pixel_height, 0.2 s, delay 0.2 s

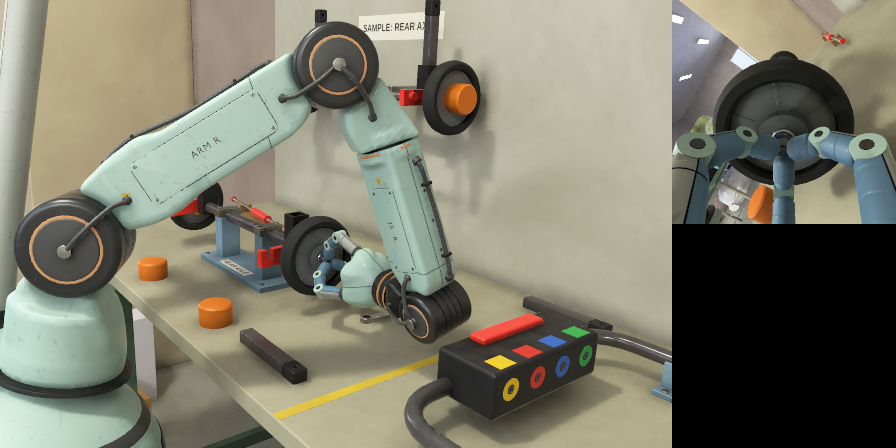R -7 323 987, -60 0 80, 11 99 8, 7, tips 0 -13 133, 10 6 133, -9 5 133. Base. Camera 422, 1 25 97, 100 -2 0

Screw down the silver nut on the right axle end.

R325260099434501588493t500508495i490493492m510495493 B500500500
